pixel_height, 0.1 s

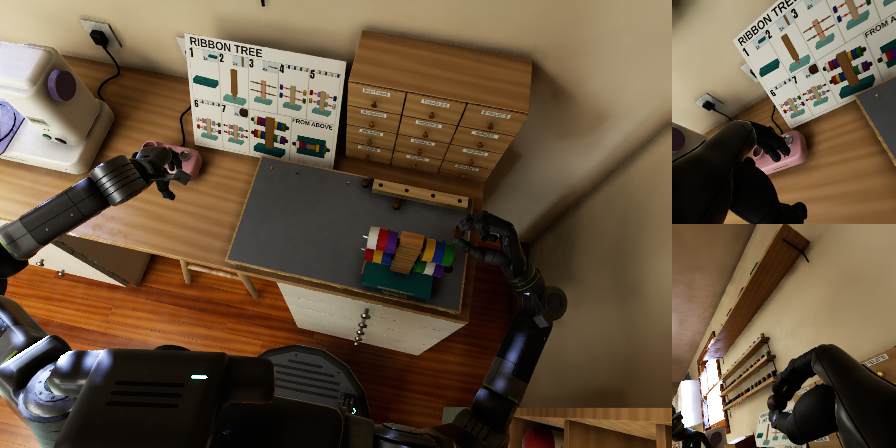R 245 784 310, -96 -2 28, 20 -73 66, 15, tips 15 31 124, 24 61 125, 6 61 125, -11 42 56, -22 42 51. L -369 873 473, 0 100 0, 3 0 -100, 58, tips 15 -10 124, 24 -83 125, 6 -83 126, -10 -40 66, -21 -39 59. Base. Camera 1059, 0 92 39, 100 0 0

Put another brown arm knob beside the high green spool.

R473252233499499500486t502510497i499493498m500496499r500500500l501499501 L172180187500500500501t500500500m500500500r500500500l499500499 B500500500
